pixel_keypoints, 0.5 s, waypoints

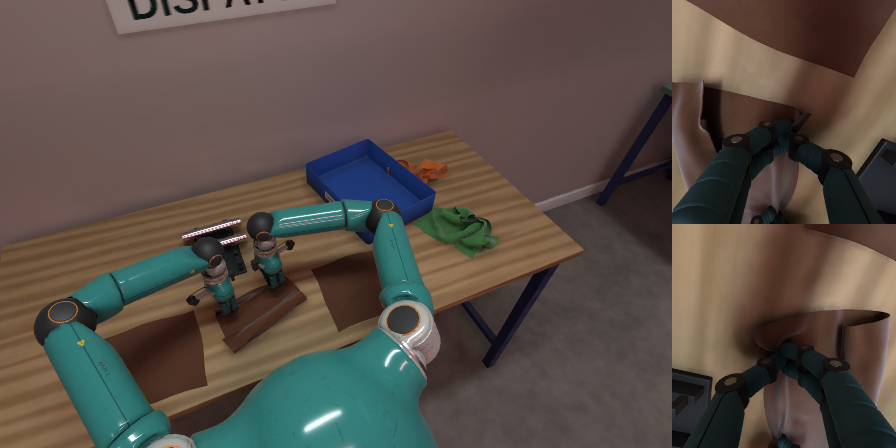R -181 168 1163, -1 69 73, 66 55 -51, 0, tips 0 -6 147, 12 5 148, -12 5 147. L -293 229 1101, -1 70 72, -66 -54 52, 0, tips 0 1 144, 12 0 146, -12 0 146. Base. Camera 977, 1 -69 -72

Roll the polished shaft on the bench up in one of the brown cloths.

R431541487433579488438585488t500536474i500471482m500472483 L381579484387615487392625484t500472481i500523486m500524485
